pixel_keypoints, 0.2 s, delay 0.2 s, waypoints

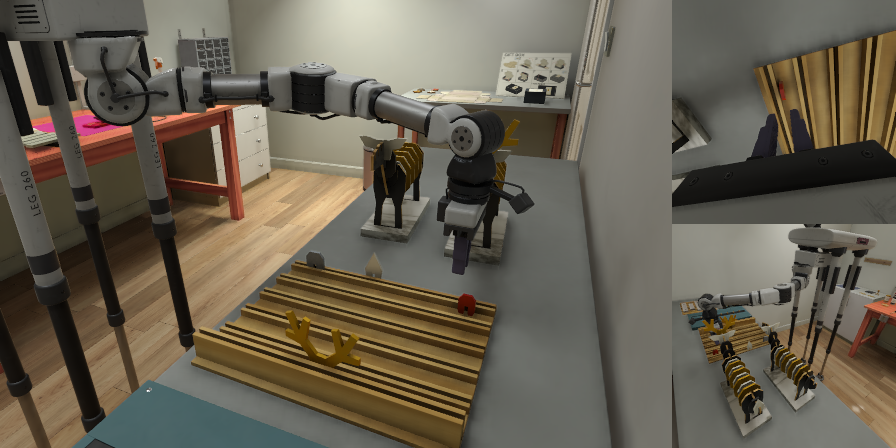R 215 67 778, 1 91 42, -44 39 -81, 19. Base. Camera 493, -2 -91 -41

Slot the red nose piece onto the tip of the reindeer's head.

R629486513625572512620588512 B500500500
